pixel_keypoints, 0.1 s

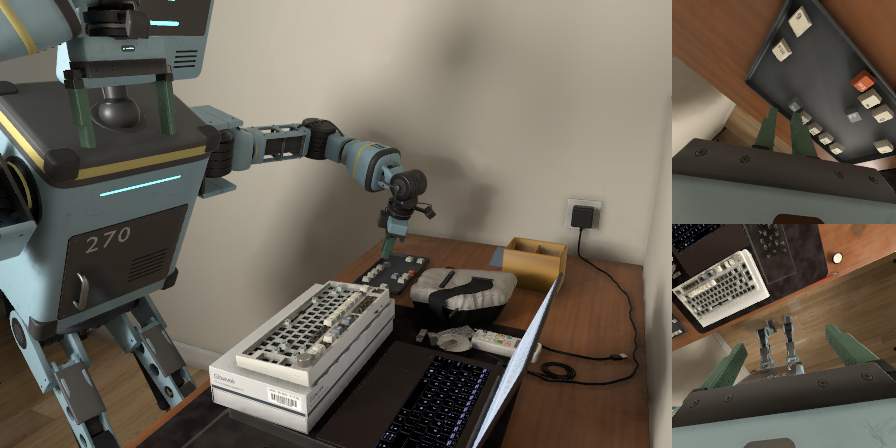R -279 -125 735, 3 95 31, -61 26 -75, 110. L 133 72 1453, -22 81 54, -4 55 -84, 20. Base. Camera 1319, -2 -95 -31

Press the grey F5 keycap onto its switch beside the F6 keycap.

R281222500 L557482499553544500547531499 B500500500
